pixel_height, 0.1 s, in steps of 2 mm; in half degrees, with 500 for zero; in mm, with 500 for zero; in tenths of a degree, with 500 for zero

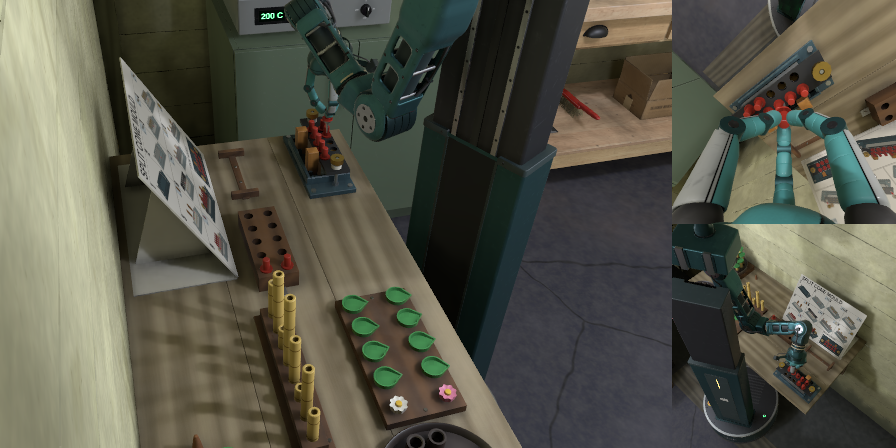R 26 758 1297, 0 100 -1, -76 0 -65, 8, tips 0 -12 152, 11 6 152, -11 6 152. Base. Camera 1741, 4 64 77, 100 -6 0

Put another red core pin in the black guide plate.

R330109483501509500492t500508496i490494494m510494494 B500500500
